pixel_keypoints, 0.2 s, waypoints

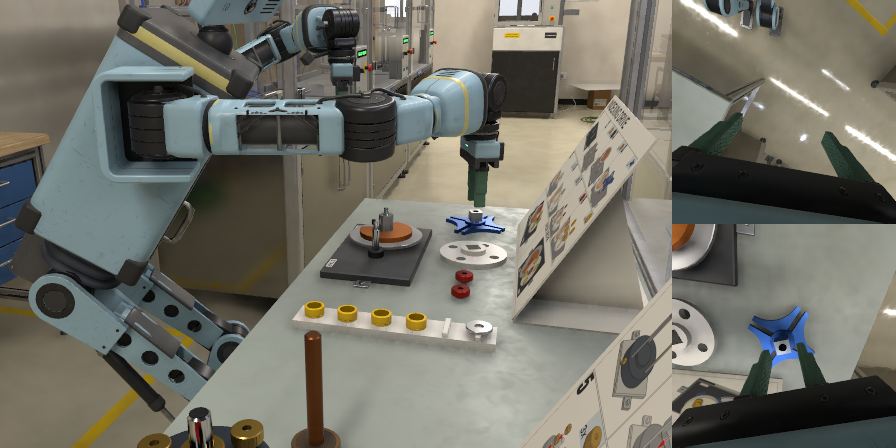R 278 -52 1279, 2 94 33, -7 -33 94, 36. L 14 -271 1578, 1 95 33, -6 -33 94, 110. Base. Camera 422, -1 -95 -32

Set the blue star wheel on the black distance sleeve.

R642380502 B500500500
